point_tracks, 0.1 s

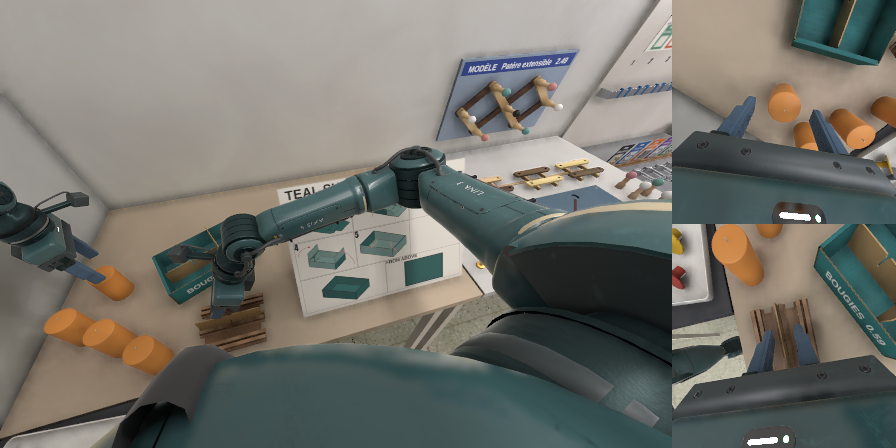R -243 166 505, -46 69 55, -27 -70 66, 28. L -534 90 540, 9 62 78, 67 55 -51, 76. Base. Head -28 47. Camera 1418, 0 -68 -73
0: (229.7, 269.5, 0.439)
1: (216.1, 314.9, 0.490)
2: (217.2, 293.4, 0.521)
10: (34.6, 232.1, 0.446)
11: (95.6, 278.5, 0.515)
12: (88.5, 250.9, 0.564)
base: (0.000, 0.000, 0.000)
head: (-0.481, 0.819)

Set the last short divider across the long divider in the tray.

0: (233.2, 277.1, 0.446)
1: (219.4, 321.1, 0.497)
2: (220.3, 299.5, 0.529)
10: (43.2, 241.7, 0.460)
11: (101.5, 285.7, 0.529)
12: (94.0, 258.1, 0.578)
